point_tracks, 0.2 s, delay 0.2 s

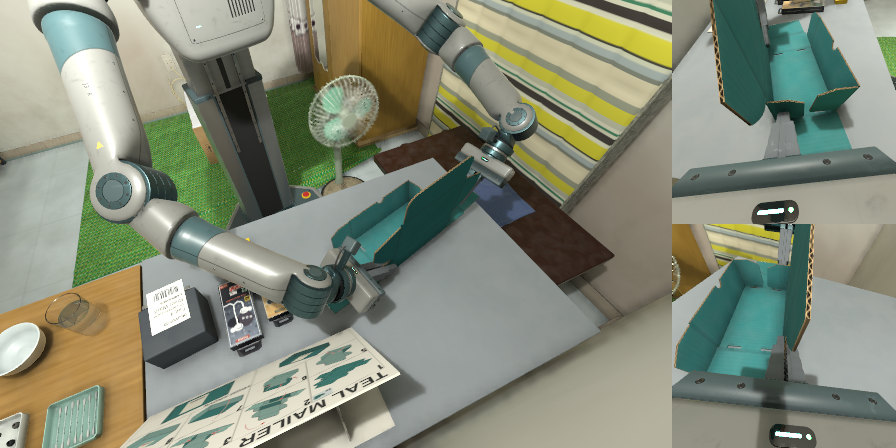R 122 100 693, 65 -4 76, 60 64 -48, 2. L 290 -33 784, -52 79 33, -60 -62 51, 0. Base. Camera 661, -6 -60 -80
0: (356.7, 275.3, 0.602)
1: (384.5, 262.9, 0.698)
2: (391.1, 269.7, 0.687)
10: (477.1, 171.6, 0.744)
11: (442.9, 208.0, 0.789)
12: (448.9, 212.6, 0.778)
base: (0.000, 0.000, 0.000)

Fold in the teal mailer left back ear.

0: (356.7, 275.6, 0.603)
1: (385.2, 263.6, 0.698)
2: (391.1, 269.8, 0.688)
10: (465.9, 182.1, 0.749)
11: (433.6, 219.4, 0.773)
12: (440.2, 223.8, 0.764)
base: (0.000, 0.000, 0.001)
